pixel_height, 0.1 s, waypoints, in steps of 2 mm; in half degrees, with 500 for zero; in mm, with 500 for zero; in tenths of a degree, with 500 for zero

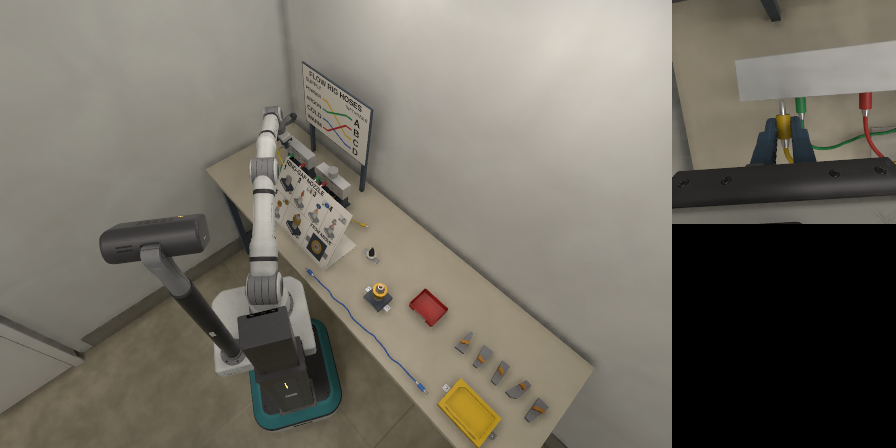R -237 1174 1290, 10 96 25, 65 13 -75, 14. Base. Camera 2195, 1 82 57, 100 -1 0

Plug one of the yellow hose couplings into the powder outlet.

R284144511499500499486 B500500500
